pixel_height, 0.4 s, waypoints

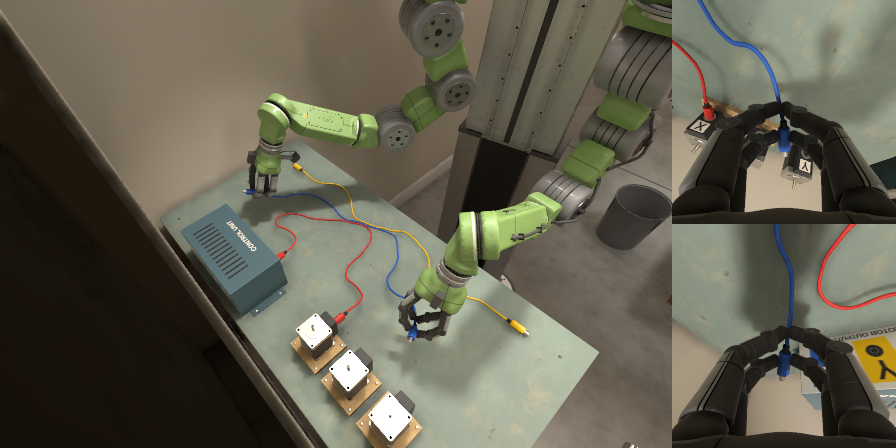R -277 724 751, -38 92 -9, 37 6 -93, 0, tips 19 -2 147, 18 11 147, -18 13 146, -18 -12 145. L 111 723 328, -35 92 -18, 83 21 -51, 0, tips 19 2 147, 18 -11 148, -18 -12 146, -18 13 145. Base. Camera 814, -6 76 64, 100 8 0

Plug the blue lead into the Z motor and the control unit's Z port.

R264204065513467476500t500536472i500452460m500452463r500545466 L398329064505533473500t500464471i500550458m500545465r500455467
